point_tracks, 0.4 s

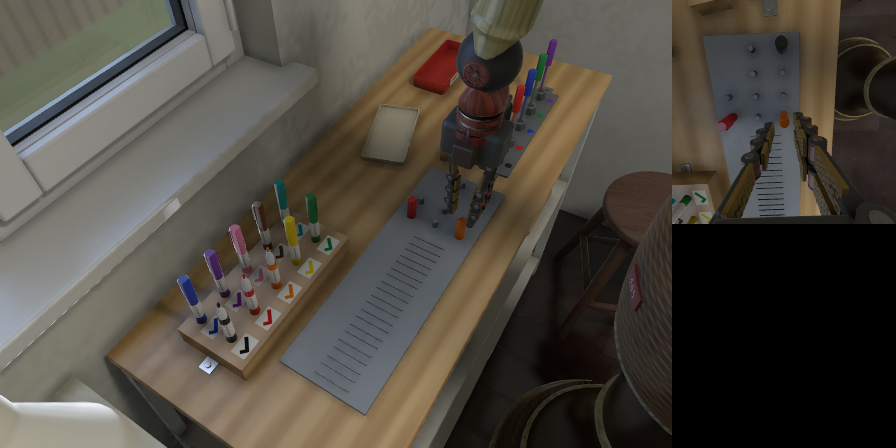R 213 -29 897, 6 65 75, 83 38 -40, 27. Camera 755, -6 -65 -76
0: (472.4, 151.2, 0.807)
1: (450.1, 200.4, 0.906)
2: (476.3, 210.9, 0.887)

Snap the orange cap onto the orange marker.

0: (471.4, 160.6, 0.820)
1: (449.5, 208.0, 0.920)
2: (475.3, 218.5, 0.901)
